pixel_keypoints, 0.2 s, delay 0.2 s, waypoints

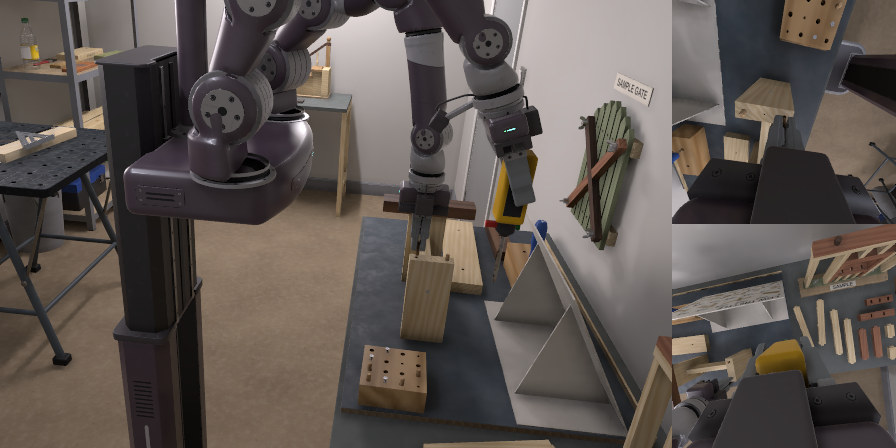R 273 -52 849, 33 87 36, -10 41 -91, 46. L 167 38 1156, -5 91 41, -99 -10 9, 6. Base. Camera 1572, 6 -91 -41

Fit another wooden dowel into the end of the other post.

R663332500677436495685456505 L587453505574534504584536505 B501499500
